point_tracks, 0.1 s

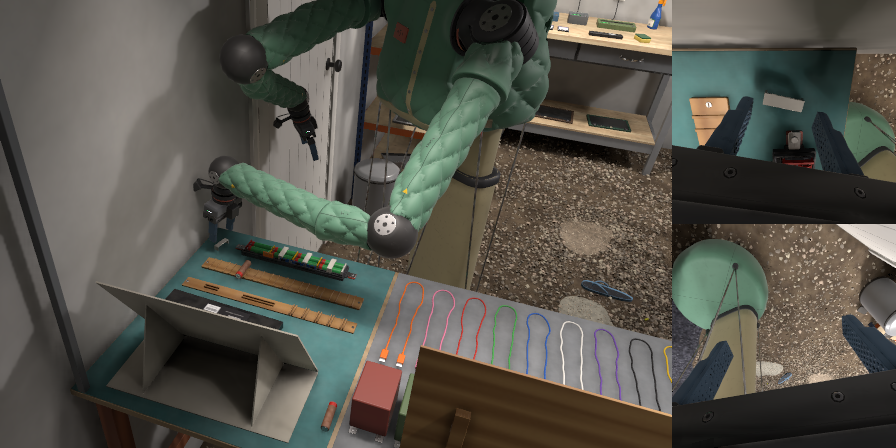R -94 -270 2003, 19 71 68, -36 -59 72, 110. L -330 22 1611, -18 77 62, 52 -46 72, 60. Base. Camera 1004, 6 -82 -57
0: (301.0, 119.6, 1.922)
1: (314.8, 156.8, 1.956)
2: (302.8, 138.9, 2.050)
10: (222.7, 197.6, 1.537)
11: (229.7, 224.3, 1.640)
12: (210.9, 237.3, 1.582)
base: (0.000, 0.000, 0.000)

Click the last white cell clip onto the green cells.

0: (301.0, 119.6, 1.922)
1: (314.7, 156.8, 1.956)
2: (302.8, 138.9, 2.050)
10: (222.9, 200.4, 1.543)
11: (229.8, 226.8, 1.646)
12: (211.2, 239.8, 1.588)
